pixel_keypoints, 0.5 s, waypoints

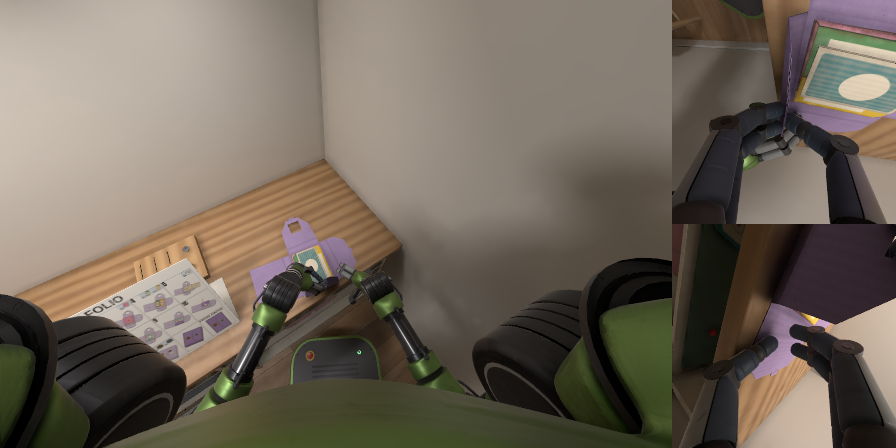R 30 178 859, -59 -18 79, -62 -53 -58, 12, tips 0 -15 145, 12 15 147, -12 14 146. L -52 200 780, 52 33 79, -44 -69 57, 0, tips 0 7 142, 12 -8 145, -12 -7 144. Base. Camera 1667, 0 -53 -85

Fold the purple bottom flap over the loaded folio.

R528586502510572506503565498t500492503i500499500m500500500 L460571544483582524486592510t500490496i500509495m500512495 B500500500
